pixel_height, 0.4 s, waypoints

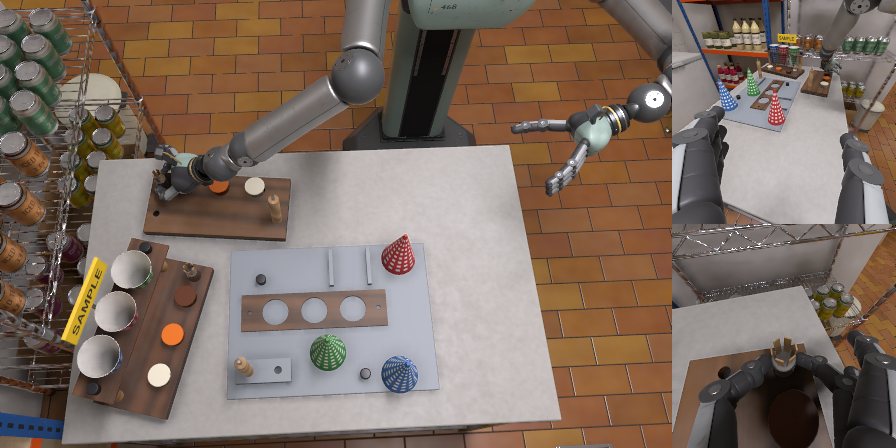R -414 1203 619, -75 65 16, 16 -6 98, 25, tips 0 -22 144, 23 77 145, 0 20 146, -23 79 145. L 414 995 568, -88 34 -33, -31 9 95, 126, tips 0 76 145, 23 -74 147, 0 -74 147, -23 -74 147. Base. Camera 1255, 0 92 39, 100 -1 0

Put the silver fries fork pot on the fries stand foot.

R161179051500500500516t500491500i500512494m500509500r500514492 L535155260 B500500500
